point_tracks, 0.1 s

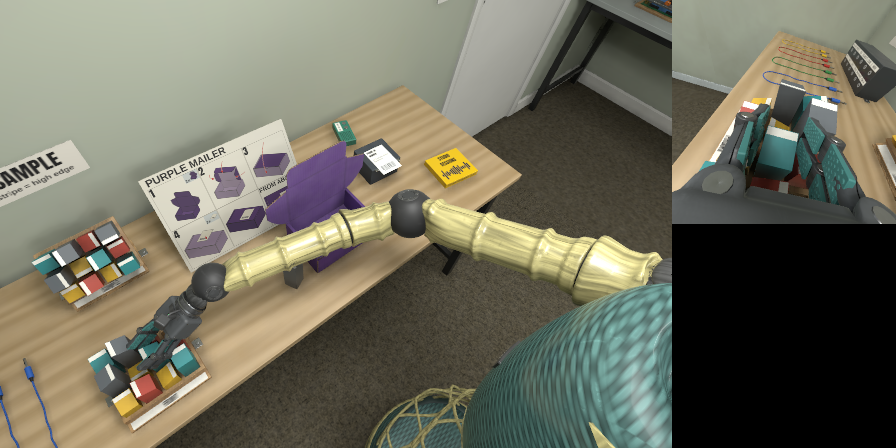R -435 294 909, -69 71 11, -62 -66 42, 47. Base. Camera 1053, 4 -56 -83
0: (178.7, 315.4, 0.896)
1: (150.8, 363.4, 0.895)
2: (138.6, 339.9, 0.923)
base: (0.000, 0.000, 0.000)

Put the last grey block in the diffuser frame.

0: (178.8, 315.3, 0.894)
1: (151.4, 364.7, 0.892)
2: (137.9, 338.7, 0.923)
